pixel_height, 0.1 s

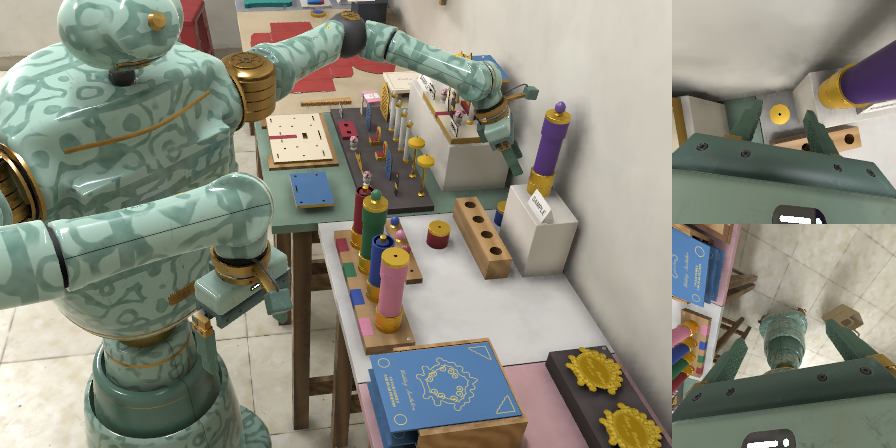R -93 656 599, 0 100 0, -66 0 -75, 110. L 420 778 1237, 52 85 -11, -20 0 -98, 58. Base. Camera 941, 2 61 79, 100 -4 0

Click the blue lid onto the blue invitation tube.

R245336284 L515164156500500500500 B500500500
